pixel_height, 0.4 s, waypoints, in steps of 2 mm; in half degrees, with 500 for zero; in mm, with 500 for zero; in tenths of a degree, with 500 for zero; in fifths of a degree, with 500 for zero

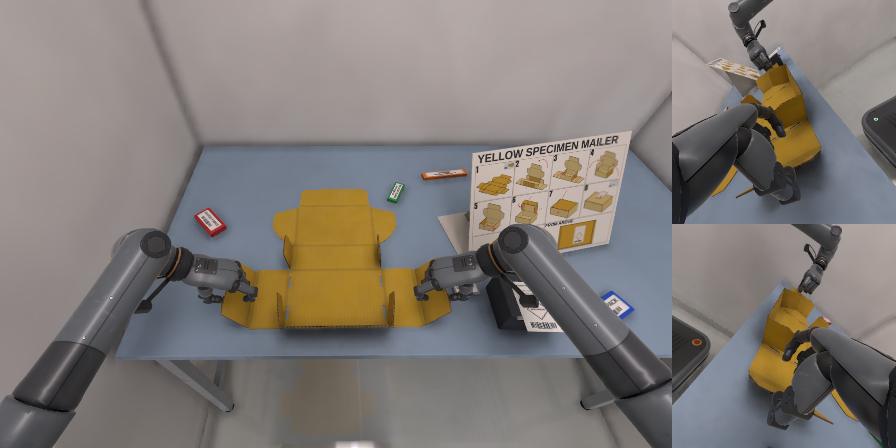R 221 643 333, -10 99 1, -99 -10 9, 30, tips 17 13 109, 27 76 109, 6 44 75, -13 41 67. L -221 642 329, 11 99 2, -99 11 -13, 29, tips 17 -14 109, 27 -75 109, 6 -44 75, -13 -40 67. Base. Head 0 50. Camera 1493, 0 76 65, 100 0 0

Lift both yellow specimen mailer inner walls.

R442294422500530502490t500511499i500500500m500500500r500500500 L229296422500469498492t501492500i500499501m500500500r500500499 B500500500
